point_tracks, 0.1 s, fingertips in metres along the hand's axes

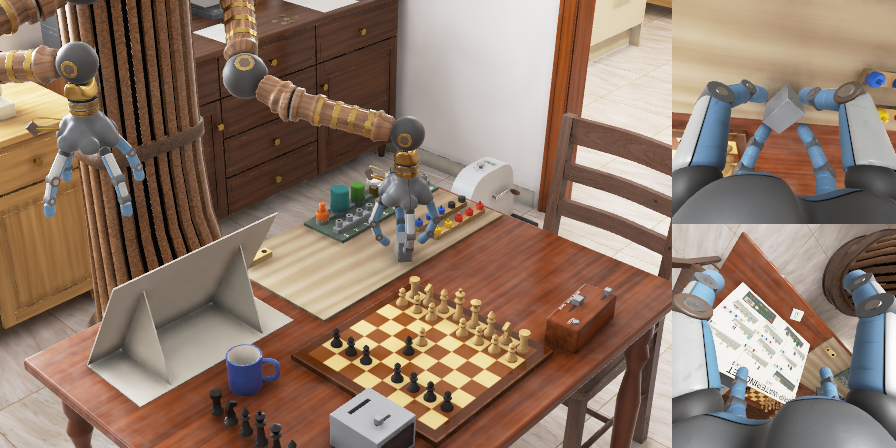R -503 -69 2060, 1 87 50, 70 -36 62, 195, tips 0 -110 179, 109 0 179, 0 109 179, -109 0 179. L 168 35 2430, 1 87 50, -12 -49 86, 67, tips 0 42 179, 44 0 179, 0 -44 178, -44 0 179. Base. Camera 2042, -1 -87 -49
0: (87.3, 137.6, 2.001)
1: (49.7, 207.8, 1.993)
2: (137.0, 173.0, 2.127)
3 thumb: (0.000, -0.110, 0.179)
4 index: (0.109, 0.000, 0.179)
5 middle: (0.000, 0.109, 0.179)
6 ring: (-0.109, 0.000, 0.179)
10: (404.5, 194.3, 2.370)
11: (400.0, 228.5, 2.467)
12: (406.3, 246.2, 2.393)
13 thumb: (0.000, 0.042, 0.179)
14 index: (0.044, 0.000, 0.179)
15 middle: (0.000, -0.044, 0.178)
16 ring: (-0.044, 0.000, 0.179)
base: (0.000, 0.000, 0.000)

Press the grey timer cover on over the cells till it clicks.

0: (87.2, 137.5, 2.001)
1: (49.6, 207.8, 1.993)
2: (137.0, 173.0, 2.127)
10: (404.0, 196.5, 2.373)
11: (399.9, 231.4, 2.467)
12: (405.6, 247.4, 2.399)
13 thumb: (0.000, 0.037, 0.179)
14 index: (0.041, 0.000, 0.179)
15 middle: (0.000, -0.041, 0.178)
16 ring: (-0.041, 0.000, 0.179)
